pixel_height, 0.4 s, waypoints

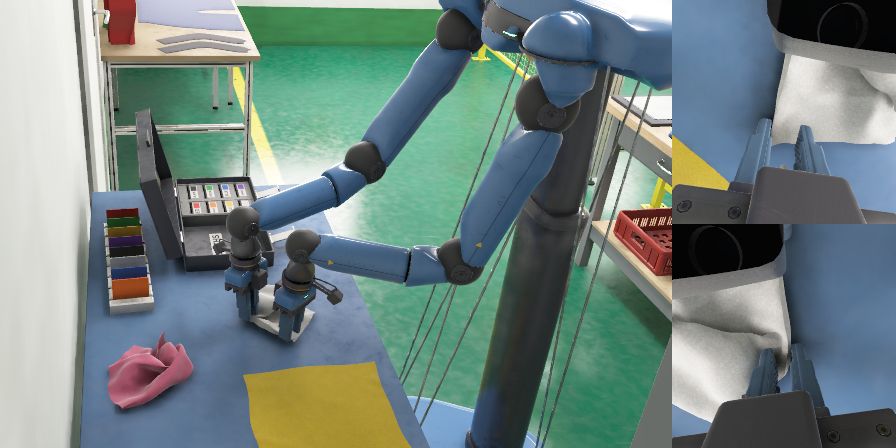R -112 1076 1448, 7 100 -4, -53 0 -85, 17. L -16 1075 1389, -8 100 4, 52 0 85, 26. Base. Camera 1102, 4 50 87, 100 -8 0

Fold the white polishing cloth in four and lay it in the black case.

R247310028500500500509 L289329028500500500499 B500500500
